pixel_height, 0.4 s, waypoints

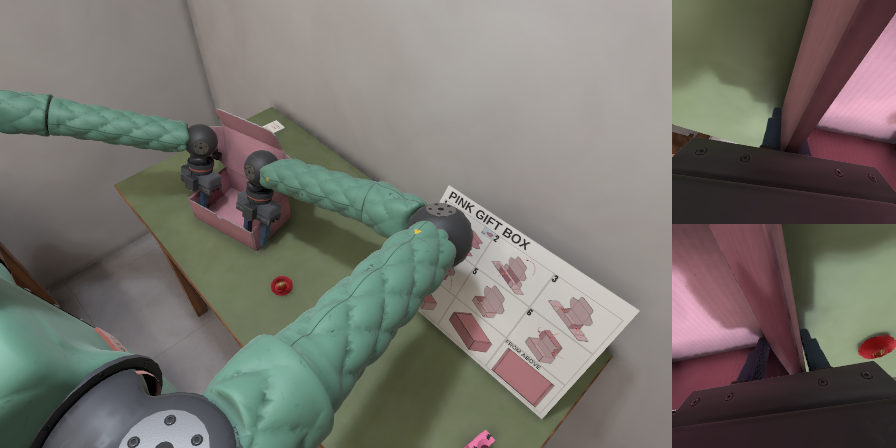R -236 931 758, -19 94 -27, 83 1 -55, 44. L -409 938 876, -18 95 -26, 83 0 -55, 9. Base. Camera 959, -2 76 65, 100 2 0

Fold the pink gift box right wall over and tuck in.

R257239015496500501486 L200207020498501501495 B500500500
